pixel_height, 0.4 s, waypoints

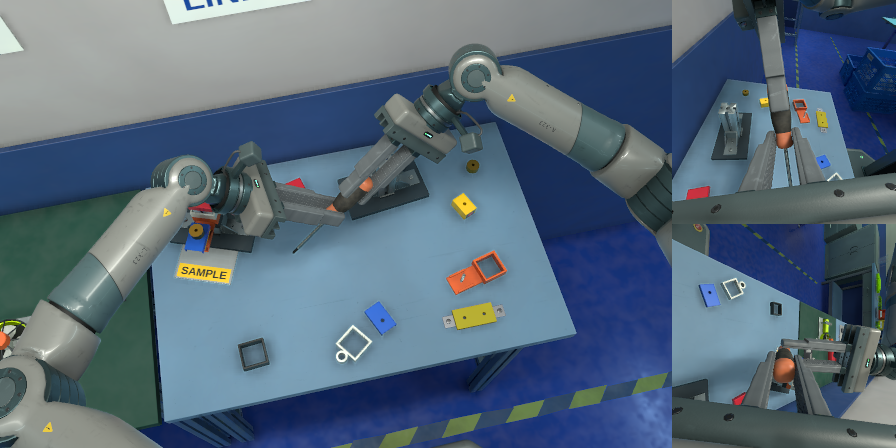R 7 875 477, -67 63 -40, -68 -74 -4, 27. L -32 904 457, 79 60 12, 32 -24 -92, 25. Base. Camera 1123, -3 90 43, 100 3 0

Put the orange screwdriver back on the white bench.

R354190248500500500520 L331210219500500500476 B500500500
